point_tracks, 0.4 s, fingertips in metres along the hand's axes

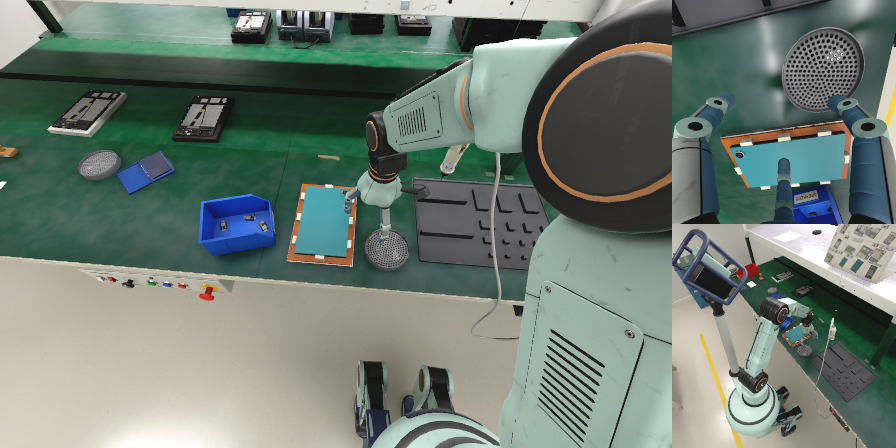R 92 -24 675, -1 52 86, -71 60 -37, 114, tips 0 -69 149, 55 32 150, -54 31 150. Base. Head 5 58. Camera 636, 0 -53 -85
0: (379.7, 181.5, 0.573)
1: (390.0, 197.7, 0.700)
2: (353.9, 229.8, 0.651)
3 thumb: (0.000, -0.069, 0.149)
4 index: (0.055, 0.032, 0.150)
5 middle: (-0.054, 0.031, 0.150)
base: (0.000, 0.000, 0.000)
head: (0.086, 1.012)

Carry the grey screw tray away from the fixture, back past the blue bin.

0: (400.9, 206.2, 0.545)
1: (416.3, 221.7, 0.667)
2: (362.2, 250.5, 0.626)
3 thumb: (0.000, -0.076, 0.146)
4 index: (0.066, 0.038, 0.146)
5 middle: (-0.066, 0.038, 0.146)
